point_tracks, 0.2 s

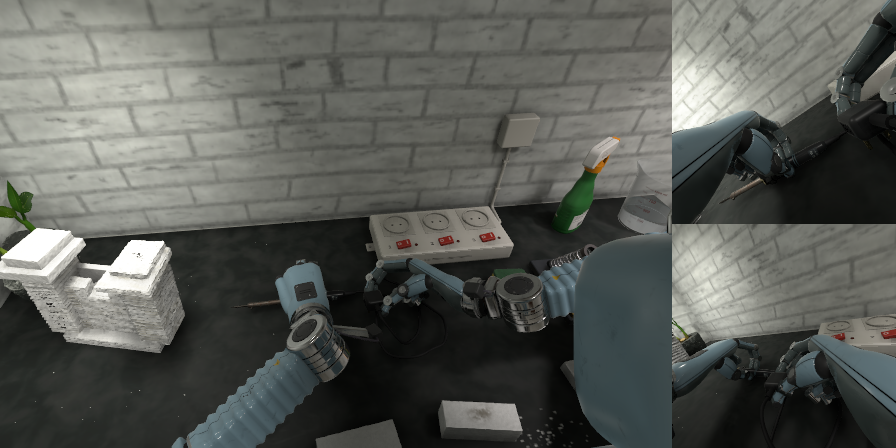R 83 141 747, -75 64 13, -34 -55 76, 34, tips 16 65 127, 26 118 128, 7 115 128, -10 65 57, -22 63 50. L -50 140 792, -1 55 83, 25 81 -53, 12, tips 15 -72 126, 25 -100 127, 7 -102 127, -10 -65 58, -22 -63 51. Camera 642, 0 -76 -65
0: (430.1, 258.0, 0.731)
1: (386.1, 309.0, 0.726)
2: (373.6, 288.8, 0.767)
3: (0.016, 0.065, 0.127)
4: (0.026, 0.118, 0.128)
5: (0.007, 0.115, 0.128)
6: (-0.010, 0.065, 0.057)
7: (-0.022, 0.063, 0.050)
10: (307.1, 265.3, 0.692)
11: (311.6, 300.9, 0.784)
12: (308.1, 286.2, 0.801)
13: (0.015, -0.072, 0.126)
14: (0.025, -0.100, 0.127)
15: (0.007, -0.102, 0.127)
16: (-0.010, -0.065, 0.058)
17: (-0.022, -0.063, 0.051)

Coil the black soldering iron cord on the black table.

0: (430.5, 261.4, 0.728)
1: (383.2, 308.3, 0.732)
2: (375.7, 293.8, 0.763)
3: (0.017, 0.076, 0.126)
4: (0.025, 0.108, 0.127)
5: (0.007, 0.106, 0.126)
7: (-0.021, 0.063, 0.050)
10: (308.1, 264.2, 0.696)
11: (310.8, 296.6, 0.791)
12: (308.2, 287.6, 0.802)
13: (0.018, -0.088, 0.120)
14: (0.024, -0.089, 0.124)
15: (0.006, -0.092, 0.124)
